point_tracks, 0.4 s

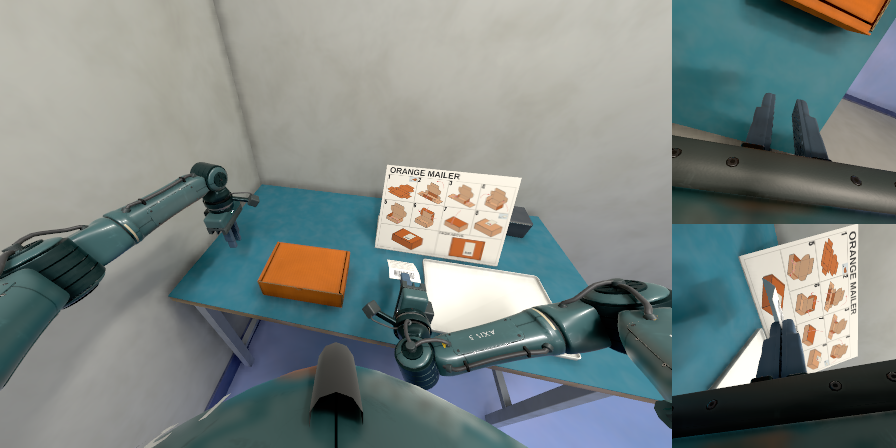R 171 137 556, 17 -44 88, 6 -89 -46, 0. L -300 48 663, 0 76 65, -5 64 -76, 19. Base. Head 0 42. Camera 630, 0 -74 -67
0: (409.5, 317.7, 0.450)
1: (403.0, 281.3, 0.561)
2: (404.6, 275.1, 0.551)
10: (220.6, 206.2, 0.586)
11: (231.0, 243.9, 0.648)
12: (236.3, 234.6, 0.678)
base: (0.000, 0.000, 0.000)
head: (0.001, 0.732)

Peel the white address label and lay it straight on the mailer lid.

0: (409.7, 317.7, 0.451)
1: (403.1, 281.4, 0.561)
2: (404.8, 275.1, 0.551)
10: (220.8, 206.2, 0.586)
11: (231.2, 243.9, 0.648)
12: (236.5, 234.6, 0.678)
base: (-0.008, 0.036, 0.015)
head: (0.003, 0.731)
